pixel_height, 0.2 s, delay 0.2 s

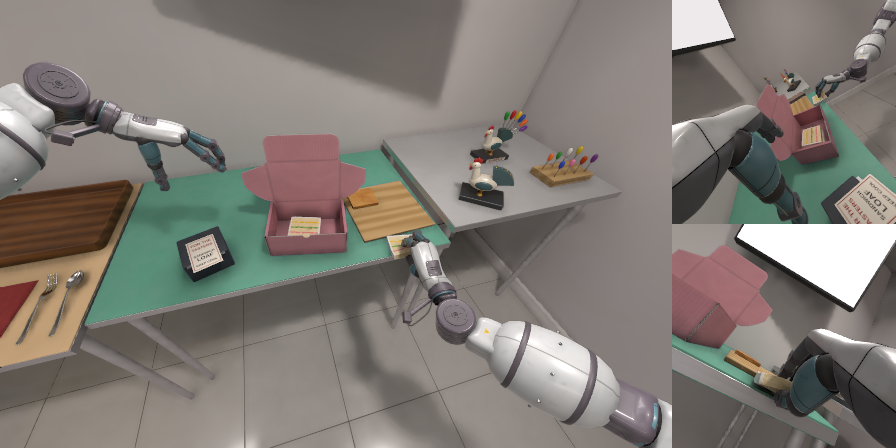R 222 611 486, -9 60 80, -7 -80 60, 11, tips 22 42 153, 30 73 155, 6 74 155. L -360 367 530, 16 98 6, -91 18 -36, 119, tips 21 14 152, 30 -130 154, 6 -130 154. Base. Head -8 46. Camera 635, 0 72 70, 100 0 0

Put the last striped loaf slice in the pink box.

R407248026500500500498t500501500i500499500m500500500 L191174268 B500500500 E500500
